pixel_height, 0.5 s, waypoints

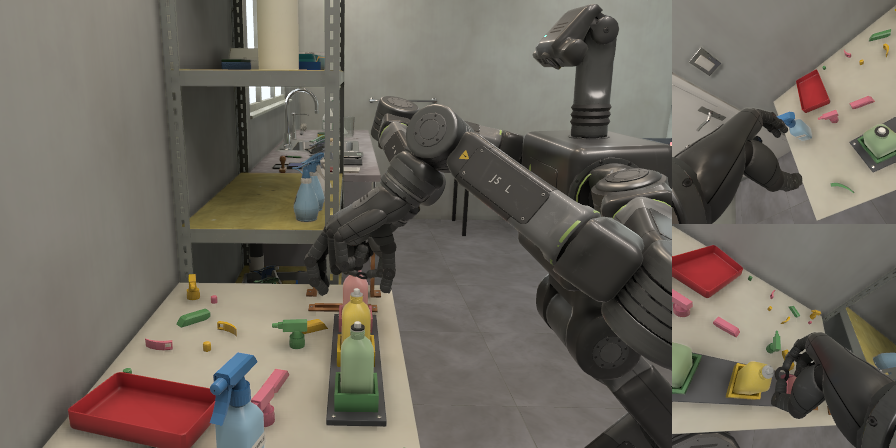R 51 387 1024, 0 100 0, -94 0 35, 8, tips 18 29 107, 19 60 108, 7 45 65, -10 42 58, -22 41 52. L 26 273 703, 0 100 0, 100 0 -2, 68, tips 15 -5 124, 24 -88 125, 6 -89 125, -10 -40 66, -22 -39 59. Base. Camera 564, 0 26 97, 100 0 0

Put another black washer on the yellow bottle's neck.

R356283170499499500496t500502498i500497499r500499501l500500500 L354281292500501500501t500500500i500500500m500500500r500500499l500500500 B500500500
